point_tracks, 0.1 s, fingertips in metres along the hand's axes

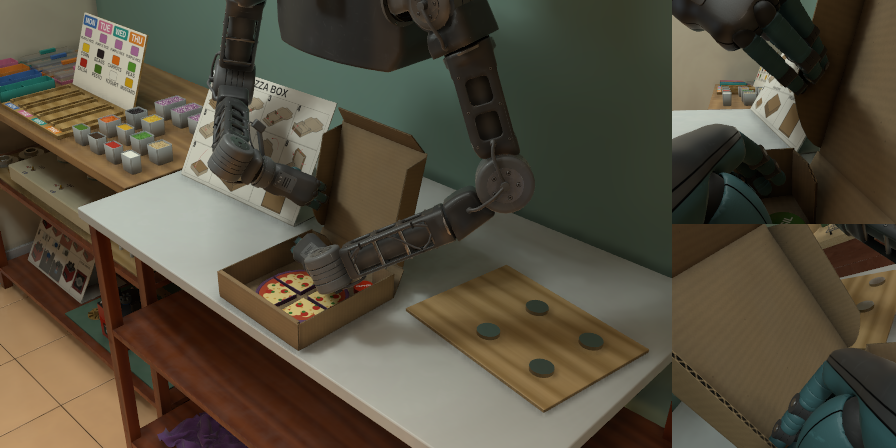R -35 -72 1729, 42 15 90, 80 40 -44, 0, tips 15 35 124, 21 49 125, 4 50 124, -13 48 121. L -18 78 1715, 29 34 89, 68 59 -44, 88, tips 17 4 124, 21 -99 125, 4 -98 125, -13 -99 122. Base. Camera 1793, 0 -87 -49
0: (292.3, 177.7, 1.622)
1: (314.8, 187.1, 1.734)
2: (322.3, 190.8, 1.725)
3 thumb: (0.015, 0.035, 0.124)
4 index: (0.021, 0.049, 0.125)
5 middle: (0.004, 0.050, 0.124)
6 ring: (-0.013, 0.048, 0.121)
10: (308.5, 241.7, 1.607)
11: (344.1, 275.8, 1.691)
12: (309.7, 244.8, 1.739)
13 thumb: (0.017, 0.004, 0.124)
14 index: (0.021, -0.099, 0.125)
15 middle: (0.004, -0.098, 0.125)
16 ring: (-0.013, -0.099, 0.122)
base: (0.000, 0.000, 0.000)

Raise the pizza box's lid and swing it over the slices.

0: (303.8, 172.8, 1.640)
1: (323.8, 185.7, 1.752)
2: (331.2, 189.4, 1.743)
3 thumb: (0.018, 0.051, 0.119)
4 index: (0.020, 0.042, 0.122)
5 middle: (0.004, 0.048, 0.123)
6 ring: (-0.012, 0.047, 0.121)
10: (310.6, 244.4, 1.610)
11: (345.3, 279.4, 1.694)
12: (310.1, 246.1, 1.742)
13 thumb: (-0.006, 0.008, 0.120)
14 index: (0.021, -0.098, 0.126)
16 ring: (-0.013, -0.098, 0.122)
